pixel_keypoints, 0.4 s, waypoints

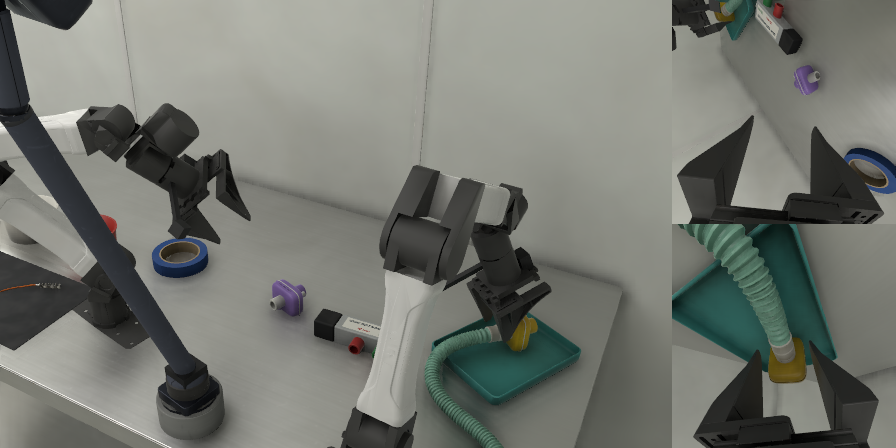R 273 174 1188, 39 77 50, -29 -41 86, 62. L -181 6 1179, 68 45 59, -73 51 45, 75. Camera 1672, 1 -86 -52

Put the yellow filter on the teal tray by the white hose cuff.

R629526468662624474640588471 L337454500
